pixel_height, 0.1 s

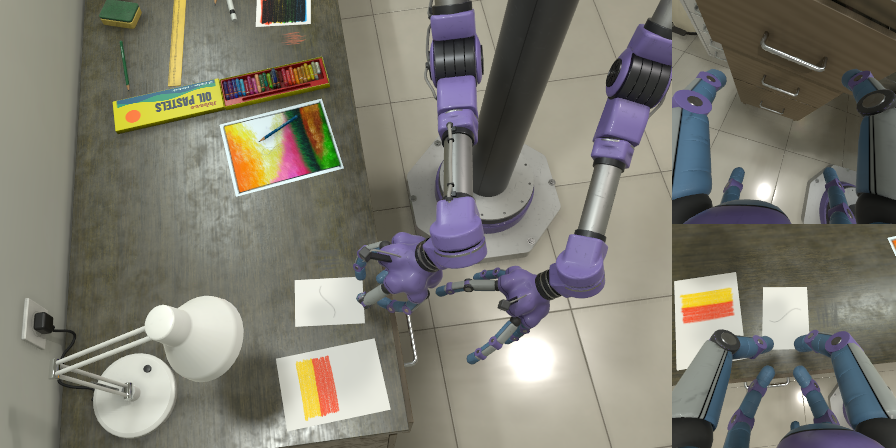R 6 1233 435, -54 84 -1, 58 38 72, 47, tips 0 -33 179, 33 0 179, 0 33 179, -33 0 179. L 238 1417 428, -67 74 -10, -72 -61 33, 195, tips 0 110 178, 110 0 179, 0 -110 179, -110 0 179. Camera 1492, -5 90 42, 100 6 0

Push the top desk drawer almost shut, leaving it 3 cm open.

done
